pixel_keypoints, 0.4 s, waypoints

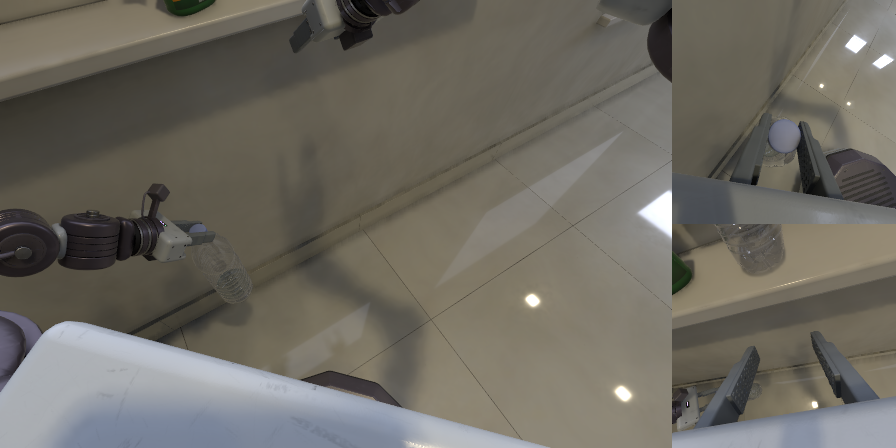R -33 -306 532, -43 -16 89, 83 -46 32, 68. L -275 15 689, 40 -4 92, 80 51 -32, 32. Camera 1223, 0 -54 -84

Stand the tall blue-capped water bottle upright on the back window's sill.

R513174500 L260490345336497371321478371
